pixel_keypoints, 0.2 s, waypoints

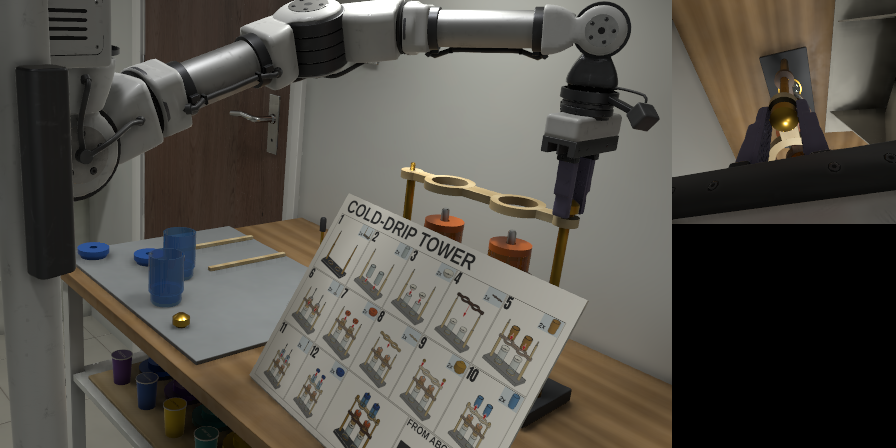R 305 -24 973, -8 95 30, -72 15 -68, 27. Base. Camera 548, 8 -95 -30

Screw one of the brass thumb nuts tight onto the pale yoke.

R747335500744472489717471511 B500500500
